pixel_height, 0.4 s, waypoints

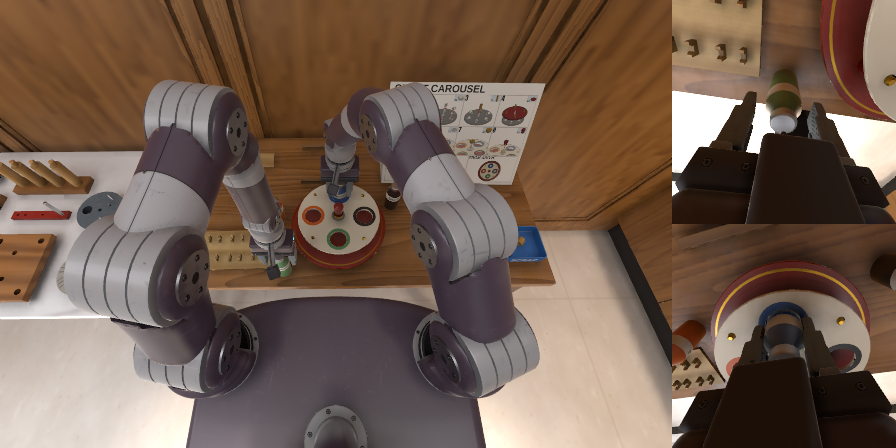R 10 725 488, 0 100 1, 100 0 0, 41. L -145 752 297, 0 100 -1, 100 0 -1, 62. Base. Head 0 62. Camera 838, 0 88 47, 100 0 0

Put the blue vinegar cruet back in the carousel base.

R338190110500501499495 L280261064500500499500 B500499500
